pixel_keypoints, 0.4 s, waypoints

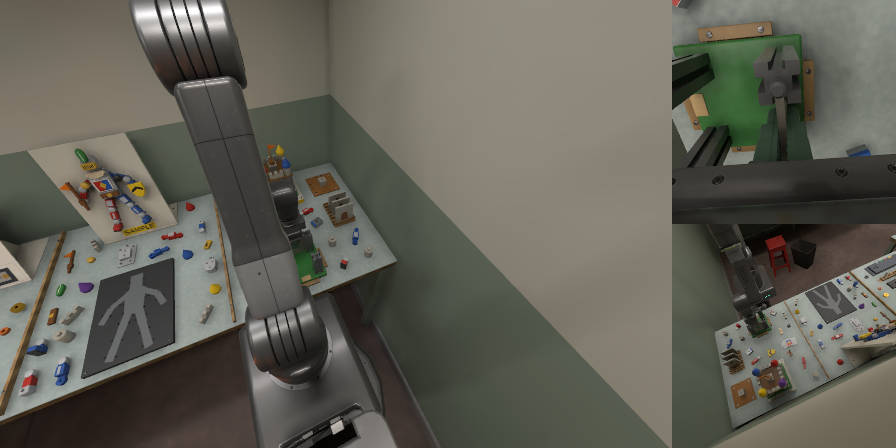R -139 65 808, 0 63 78, -39 -71 58, 5. Base. Camera 744, 0 -63 -77

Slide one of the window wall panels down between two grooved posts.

R452493500460534495456520506 B500500500
